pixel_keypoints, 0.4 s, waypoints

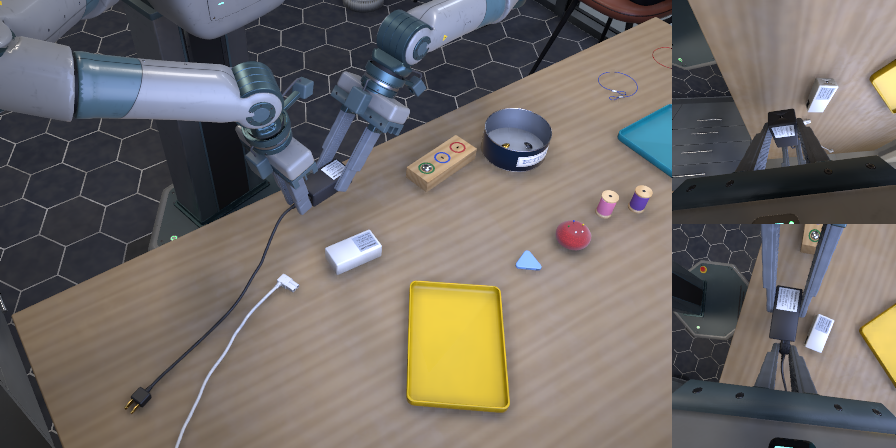R -64 -39 1110, 18 52 83, 67 55 -49, 19. L -7 -84 1150, -45 83 34, 66 56 -50, 45. Camera 922, -1 -66 -75

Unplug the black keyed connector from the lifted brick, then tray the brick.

R431410491446471487454480495 L529334500507437503487413499
